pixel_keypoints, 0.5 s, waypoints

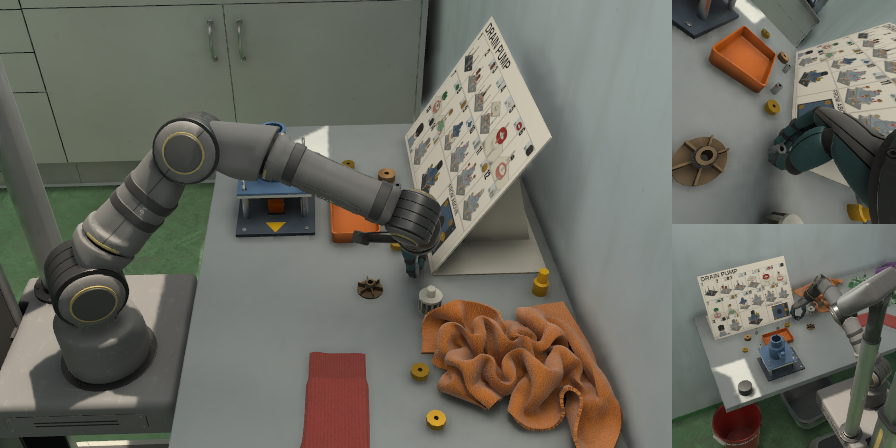R 127 70 1158, 1 77 63, 31 -60 73, 10, tips 13 29 104, 18 52 105, 3 52 105. Base. Camera 809, -1 -77 -63

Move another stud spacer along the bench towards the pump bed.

R581476500575568503577556497t501508498i499494498m500496499 B500500500
